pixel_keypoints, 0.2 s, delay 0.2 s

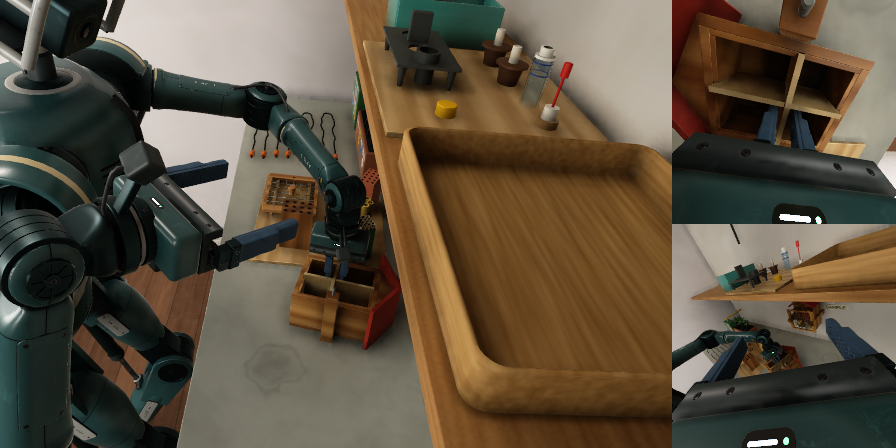R -91 -26 550, 69 -25 68, 68 55 -49, 110. L -1 111 1093, -9 80 59, -98 -19 10, 18. Base. Camera 822, 11 -80 -60

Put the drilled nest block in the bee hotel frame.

R306505500 L506484476 B500500500
